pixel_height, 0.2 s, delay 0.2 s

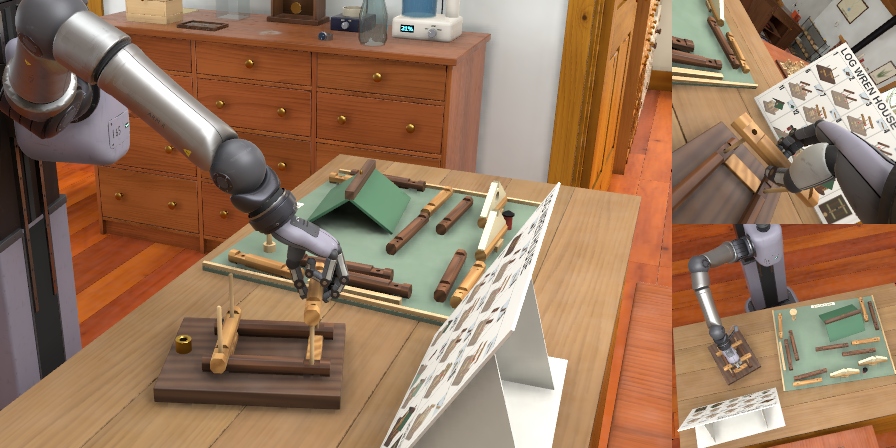R -18 521 1027, 0 100 1, 100 0 -4, 16, tips 13 25 104, 20 53 105, 5 54 105, -8 36 47. Base. Camera 643, 1 38 92, 100 -2 0

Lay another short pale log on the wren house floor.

R314300108500500500485t501512496i499493498m500495499r500500500 B500500500
